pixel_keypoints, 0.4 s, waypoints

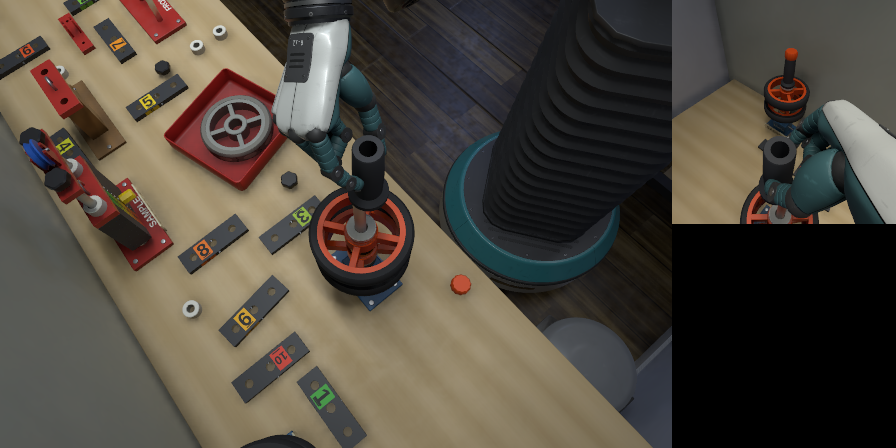R 29 -60 459, 50 56 67, -55 80 -26, 15, tips 15 26 124, 15 68 125, 7 45 63, -10 43 56, -22 42 51. Base. Camera 1626, -8 -36 -93

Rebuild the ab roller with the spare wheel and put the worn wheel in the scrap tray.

R450256521520387512509409521t502521494i503480494m500500500r500499500l501500500 B500500500
